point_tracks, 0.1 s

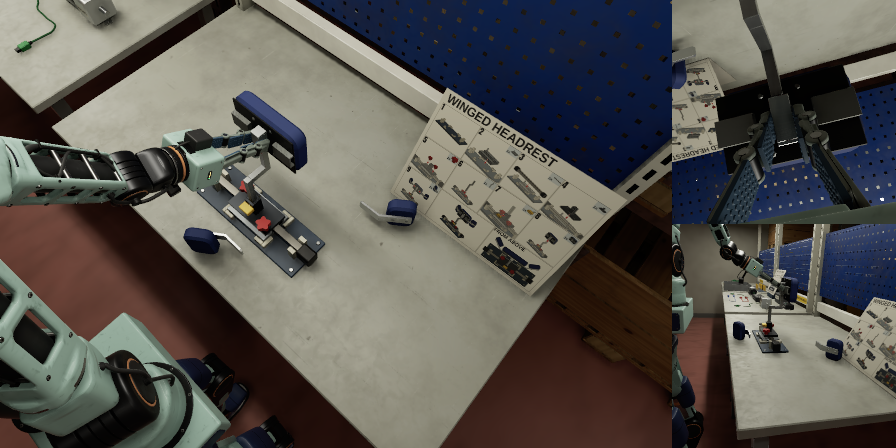R -164 -165 865, 57 -34 74, -74 -61 29, 22. Base. Camera 1830, 0 -44 -90
0: (205.5, 154.5, 0.776)
1: (260.4, 147.0, 0.859)
2: (246.0, 135.3, 0.871)
base: (0.000, 0.000, 0.000)

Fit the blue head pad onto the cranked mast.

0: (206.1, 156.8, 0.780)
1: (256.9, 145.7, 0.866)
2: (250.1, 140.2, 0.872)
